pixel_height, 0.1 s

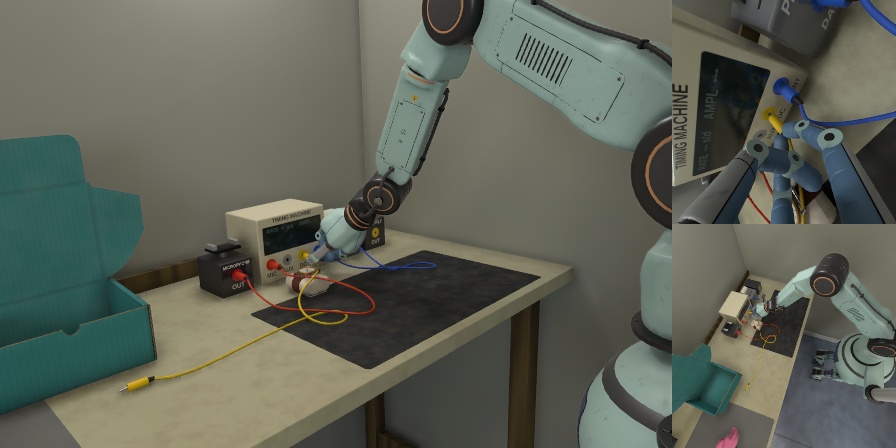R -60 345 1107, -57 64 52, 36 76 -54, 14, tips 0 27 100, 8 2 145, -9 1 145. Base. Camera 391, -1 24 97, 100 5 0

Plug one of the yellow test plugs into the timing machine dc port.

R312254047500500500487t500501502i490497495m511497495 B500500500
